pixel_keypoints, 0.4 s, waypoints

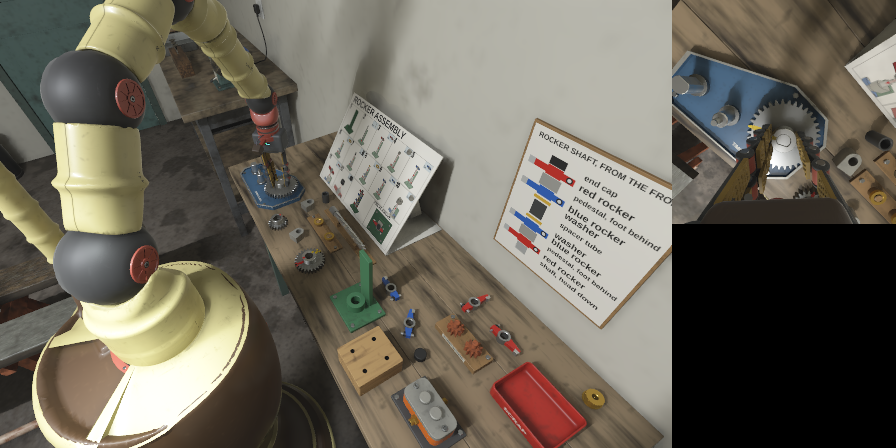R -183 -145 1156, 7 71 70, 97 12 -23, 34. Base. Camera 750, -7 -71 -70

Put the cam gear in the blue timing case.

R436386502438432500449435503 B500500500
